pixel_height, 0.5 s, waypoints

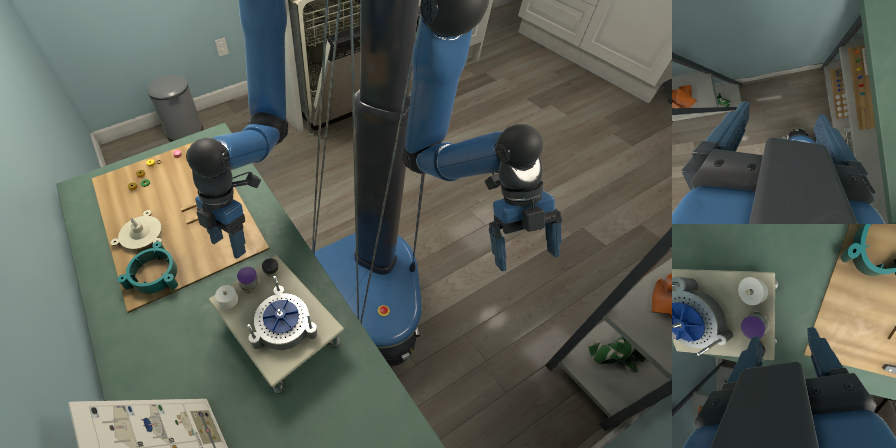R -271 756 566, -4 98 -18, -79 8 60, 65. L 344 693 474, 21 88 -42, -97 15 -19, 94. Base. Camera 930, -3 78 63, 100 4 0

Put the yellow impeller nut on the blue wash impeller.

R197211140510477507494 L526255237 B500500500
